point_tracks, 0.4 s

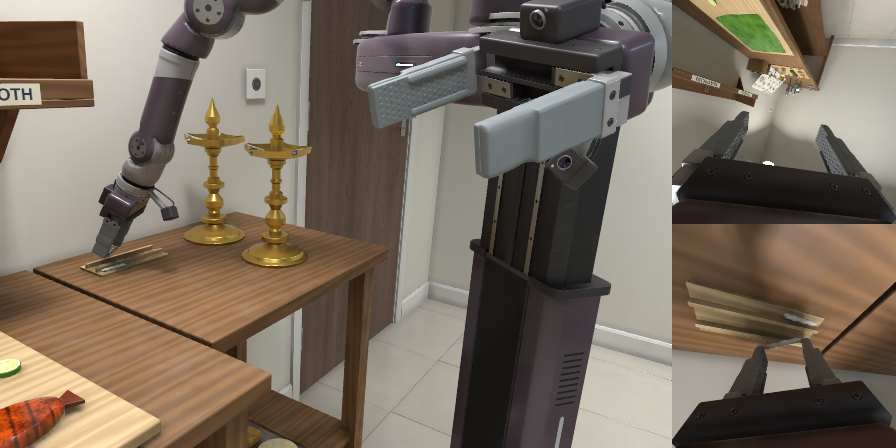R -452 40 1067, -49 81 31, -8 31 -95, 49. L 58 -60 313, -87 37 -32, 46 38 -80, 94. Base. Camera 403, 5 -96 -28
0: (130.0, 193.0, 1.030)
1: (115.6, 237.3, 1.100)
2: (98.8, 249.5, 1.034)
10: (583.8, 62.5, 0.352)
11: (504.7, 146.2, 0.268)
12: (383.2, 100.0, 0.359)
base: (0.000, 0.000, 0.000)

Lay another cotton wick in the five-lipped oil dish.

0: (133.7, 189.6, 1.048)
1: (114.3, 236.4, 1.104)
2: (106.2, 247.7, 1.043)
10: (583.9, 62.7, 0.351)
11: (504.7, 146.8, 0.267)
12: (383.1, 100.2, 0.359)
